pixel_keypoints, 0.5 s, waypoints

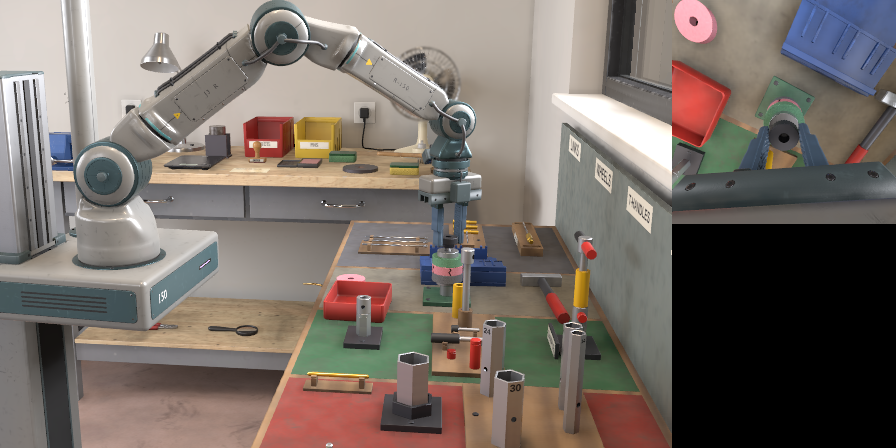R 213 26 1548, 0 97 24, 90 -10 42, 35. Base. Camera 522, 0 -97 -24

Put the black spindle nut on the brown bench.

R613426500611522501610517499 B500500500
